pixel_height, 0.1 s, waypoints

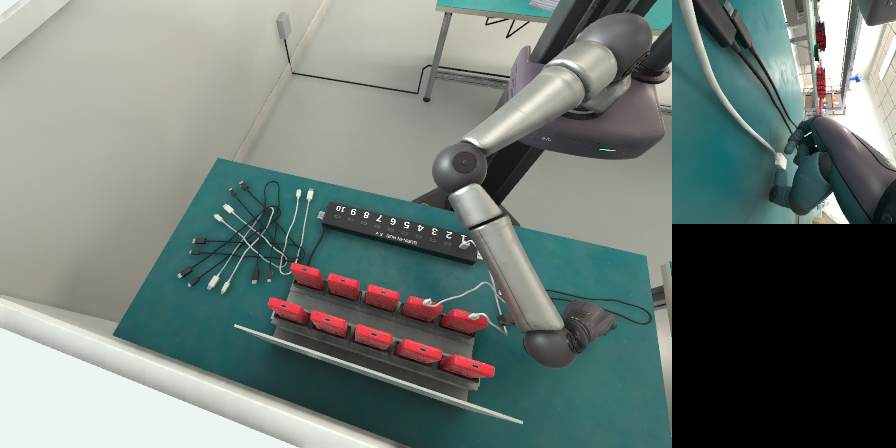R 516 750 95, 59 75 -30, 54 -9 84, 12, tips 17 28 106, 18 65 107, 6 43 73, -10 40 66, -21 39 60. Base. Camera 754, -5 89 45, 100 6 0

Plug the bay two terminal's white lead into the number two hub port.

R584331000501489500499t500500501i500501500m500500500r500500500l500500501 B500500500
